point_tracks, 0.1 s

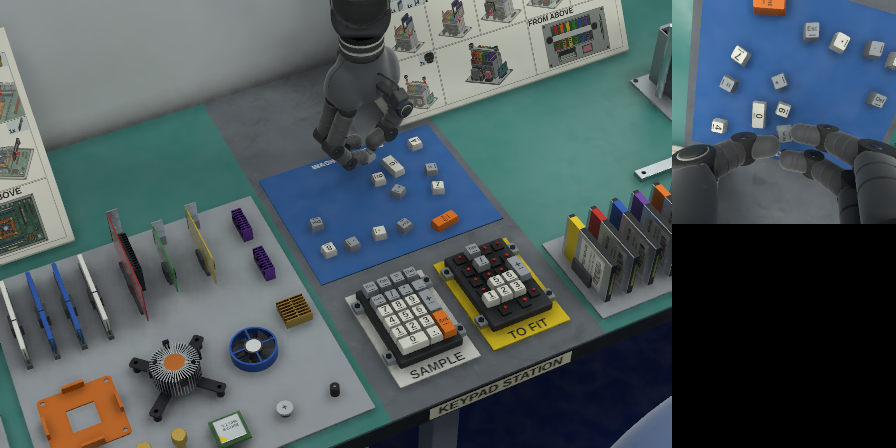R 41 -105 1597, 4 70 72, -82 44 -38, 4, tips 0 -16 159, 15 16 161, -15 6 159. Camera 1964, -3 -70 -72
0: (361.7, 83.4, 1.510)
1: (370.4, 146.0, 1.601)
2: (356.7, 153.0, 1.592)
3: (0.000, -0.016, 0.159)
4: (0.015, 0.016, 0.161)
5: (-0.015, 0.006, 0.159)

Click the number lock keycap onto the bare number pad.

0: (377.7, 94.2, 1.480)
1: (383.4, 157.4, 1.570)
2: (373.8, 164.7, 1.561)
3: (0.000, -0.013, 0.157)
4: (0.015, 0.010, 0.159)
